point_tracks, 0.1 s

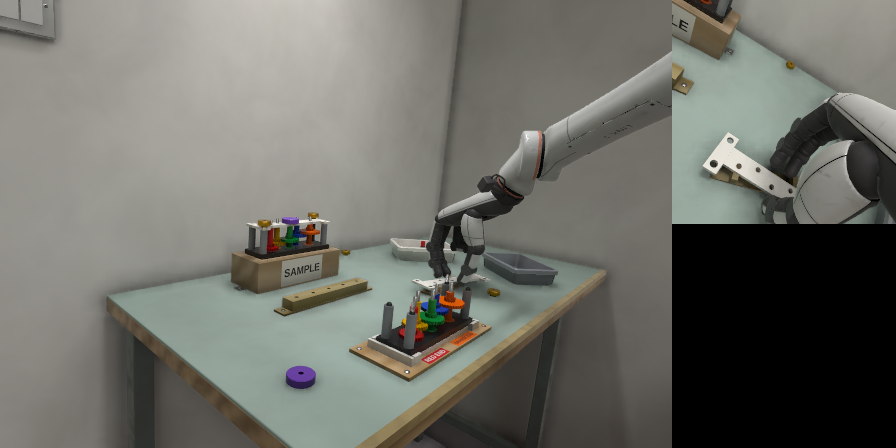R 248 103 866, -9 98 19, -52 -21 83, 34, tips 21 39 177, 34 94 178, 9 94 178, -14 57 94, -30 55 85. Base. Camera 1065, 7 -98 -17
0: (459.9, 216.3, 0.843)
1: (461.4, 275.6, 0.844)
2: (442.2, 267.7, 0.889)
3: (0.021, 0.039, 0.177)
4: (0.034, 0.094, 0.178)
5: (0.009, 0.094, 0.178)
6: (-0.014, 0.057, 0.094)
7: (-0.030, 0.055, 0.085)
base: (0.000, 0.000, 0.000)

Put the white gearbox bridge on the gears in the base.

0: (460.0, 219.8, 0.844)
1: (461.4, 279.0, 0.845)
2: (442.1, 270.9, 0.889)
4: (0.034, 0.094, 0.179)
6: (-0.014, 0.057, 0.093)
7: (-0.030, 0.056, 0.085)
